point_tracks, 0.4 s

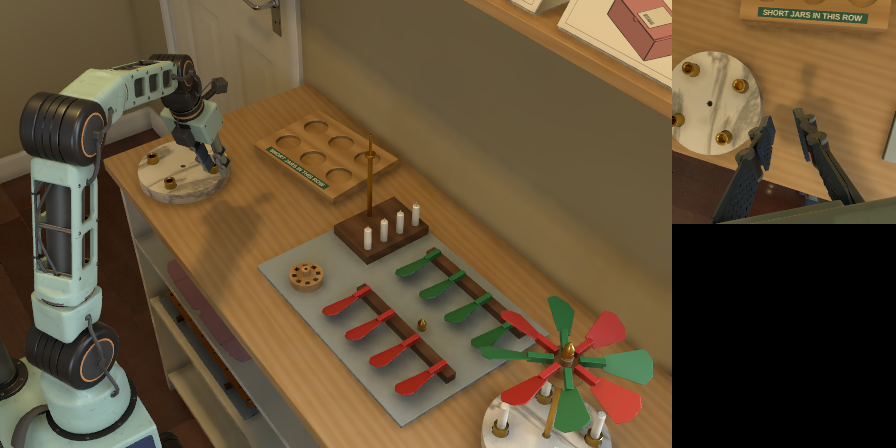R -245 -121 1691, 15 51 85, 90 28 -33, 28. Base. Camera 2019, -2 -75 -67
0: (196.7, 127.5, 1.589)
1: (204.1, 160.3, 1.699)
2: (224.3, 166.5, 1.683)
base: (0.000, 0.000, 0.000)

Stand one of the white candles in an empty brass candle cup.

0: (242.1, 139.0, 1.546)
1: (247.8, 170.5, 1.657)
2: (268.9, 176.9, 1.641)
